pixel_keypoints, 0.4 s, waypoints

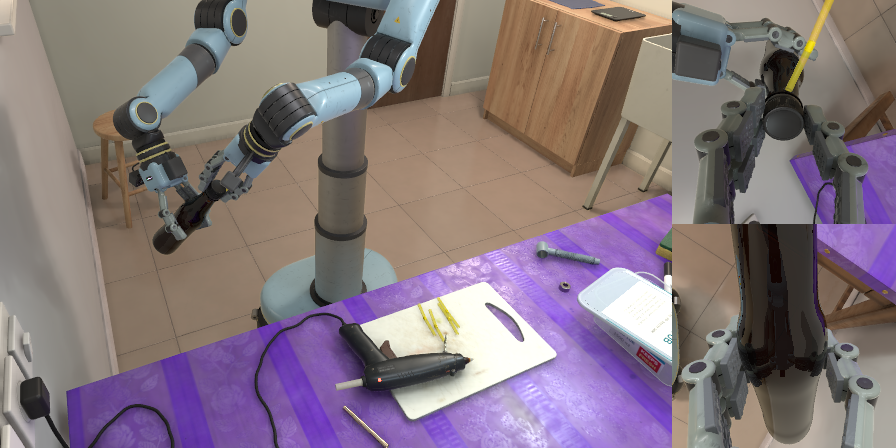R -281 12 1001, 38 90 22, -51 40 -76, 47. L -211 -63 916, -61 45 66, 74 63 24, 30. Camera 1527, 2 -79 -61

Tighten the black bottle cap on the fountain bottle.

R327423499367497498344517503 L415391501390458498373434503
